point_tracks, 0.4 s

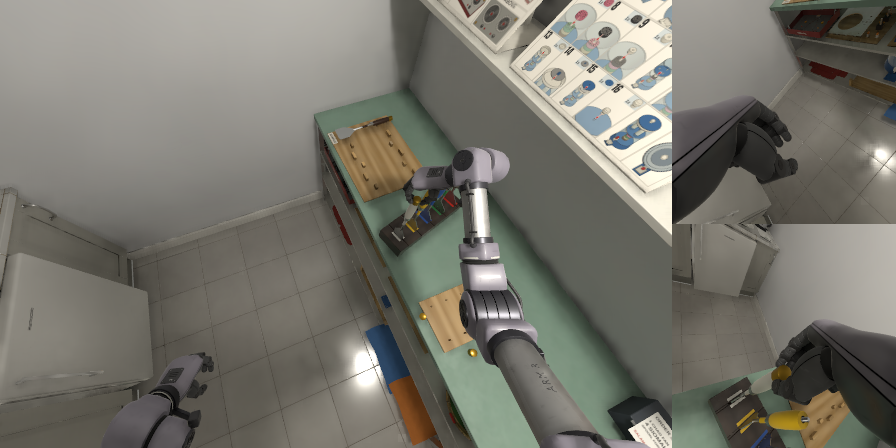R 243 -71 779, 1 44 90, -91 -36 19, 17, tips 15 31 124, 22 62 125, 5 63 125, -11 40 60, -27 38 55. L -339 398 672, 3 62 79, 7 78 -62, 26, tips 15 -26 124, 22 -68 126, 5 -68 126, -11 -40 66, -27 -38 59. Base. Camera 993, 0 -44 -90
0: (428.5, 175.1, 0.671)
1: (422.1, 201.5, 0.775)
2: (410.1, 197.2, 0.782)
3: (0.015, 0.031, 0.124)
4: (0.022, 0.062, 0.125)
5: (0.005, 0.063, 0.125)
6: (-0.011, 0.040, 0.060)
7: (-0.027, 0.038, 0.055)
10: (181.5, 368.6, 0.578)
11: (202.1, 387.3, 0.658)
12: (206.5, 366.7, 0.686)
13: (0.015, -0.026, 0.124)
14: (0.022, -0.068, 0.126)
15: (0.005, -0.068, 0.126)
16: (-0.011, -0.040, 0.066)
17: (-0.027, -0.038, 0.059)
base: (0.000, 0.000, 0.000)

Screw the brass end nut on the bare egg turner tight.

0: (428.3, 174.6, 0.671)
1: (417.0, 201.9, 0.774)
2: (414.1, 195.7, 0.783)
3: (0.017, 0.045, 0.120)
4: (0.021, 0.055, 0.123)
5: (0.005, 0.058, 0.123)
6: (-0.011, 0.041, 0.057)
7: (-0.027, 0.039, 0.052)
10: (181.5, 368.6, 0.578)
11: (202.1, 387.3, 0.658)
12: (206.5, 366.6, 0.687)
14: (0.023, -0.068, 0.126)
16: (-0.012, -0.040, 0.065)
